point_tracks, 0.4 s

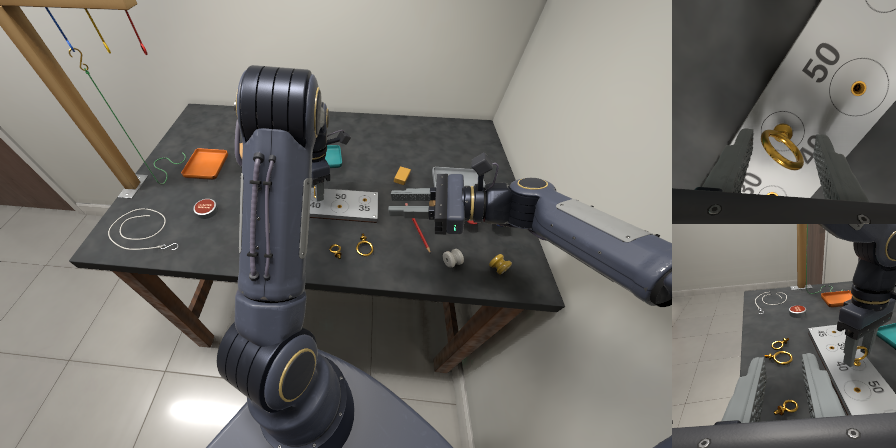R 118 -41 588, -94 -3 34, 23 -79 57, 30. L -56 -96 845, 0 63 78, 38 72 -58, 50. Camera 650, 0 -62 -78
0: (462.0, 202.4, 0.548)
1: (393.9, 212.0, 0.574)
2: (396.8, 193.0, 0.603)
10: (312.5, 154.2, 0.752)
11: (319.4, 197.1, 0.825)
12: (310.8, 180.7, 0.866)

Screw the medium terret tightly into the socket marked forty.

10: (312.6, 154.3, 0.752)
11: (320.5, 189.7, 0.843)
12: (310.1, 188.0, 0.848)
